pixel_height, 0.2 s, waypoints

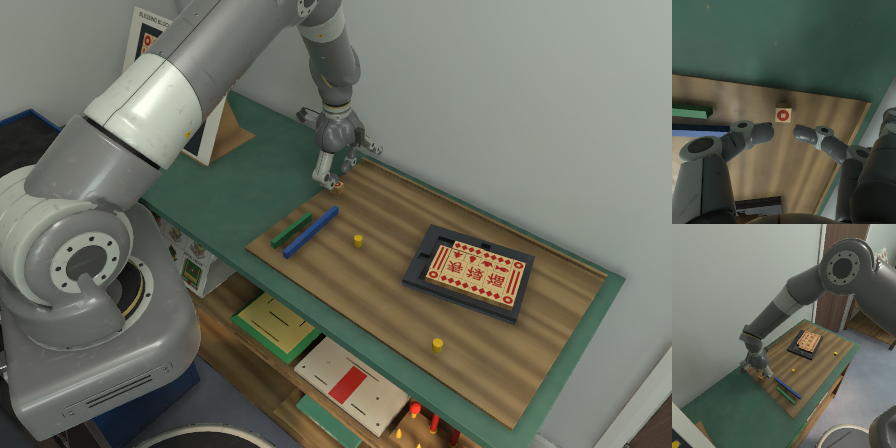R 6 746 956, 3 100 4, 57 -5 82, 22, tips 0 -24 158, 30 125 157, 0 21 160, -30 122 159. Camera 805, 0 68 73, 100 0 0

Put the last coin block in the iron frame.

R336175056500500500499t500500500i500500500m500500500r500504496
